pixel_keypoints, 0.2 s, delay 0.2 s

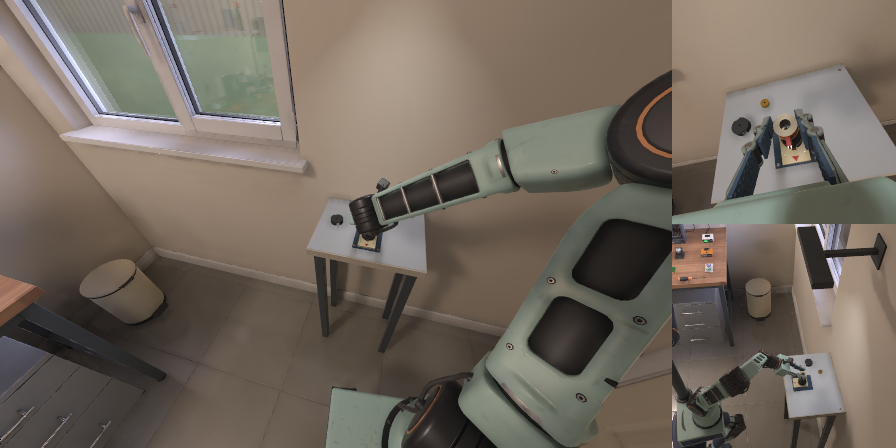R 112 -25 721, 17 -2 99, 98 15 -16, 39. Base. Camera 585, 0 -73 -68

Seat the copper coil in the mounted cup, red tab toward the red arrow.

R533488504526487502541490504 B500500500
